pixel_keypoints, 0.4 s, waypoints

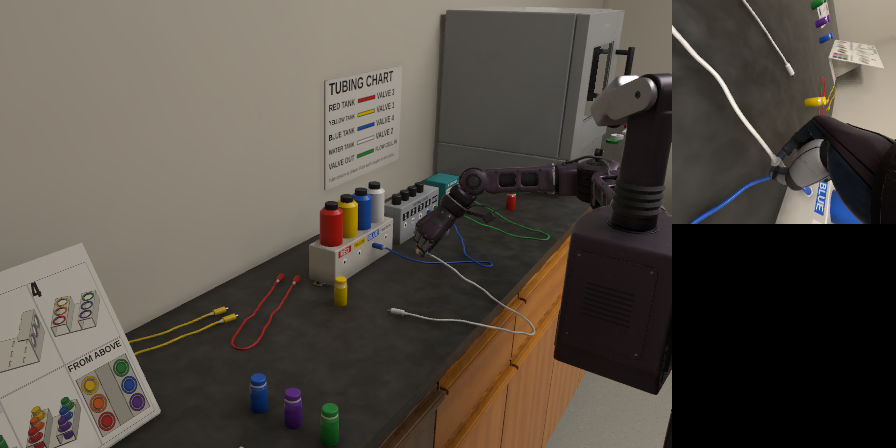R 212 66 1521, -25 66 71, -69 39 -61, 3, tips 13 28 104, 13 50 105, 6 37 55, -8 35 49, -18 34 44. Base. Camera 653, 1 -94 -35

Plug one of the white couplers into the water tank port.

R606489499590538498586542501t501506498i501493498m500501499r500499500l500500500 B519439535
